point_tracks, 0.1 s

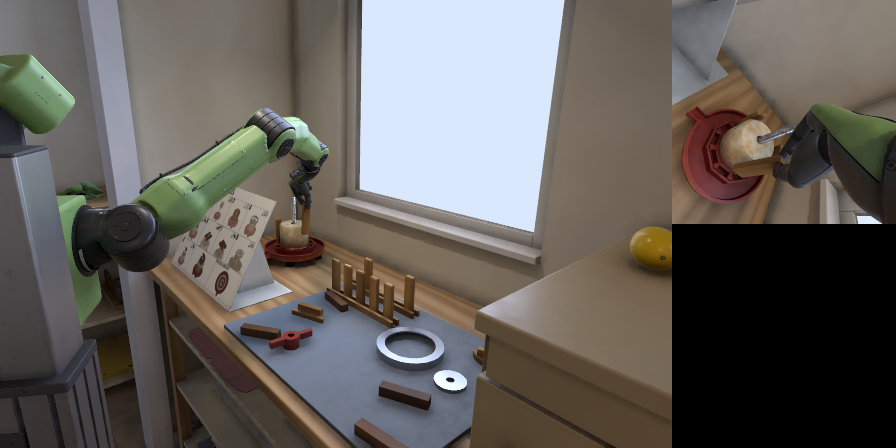R -95 -61 1383, 24 82 52, -63 -27 72, 0, tips 15 37 124, 16 57 125, 7 45 63, -10 43 56. Camera 529, 0 -96 -28
0: (293.8, 169.5, 1.321)
1: (306.7, 204.1, 1.376)
2: (302.9, 202.6, 1.390)
3: (0.015, 0.037, 0.124)
4: (0.016, 0.057, 0.125)
5: (0.007, 0.045, 0.063)
6: (-0.010, 0.043, 0.056)

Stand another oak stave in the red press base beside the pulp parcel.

0: (290.8, 179.5, 1.330)
1: (304.9, 213.0, 1.385)
2: (301.1, 211.4, 1.400)
3: (0.017, 0.048, 0.120)
4: (0.017, 0.046, 0.121)
5: (0.006, 0.045, 0.063)
6: (-0.010, 0.042, 0.056)
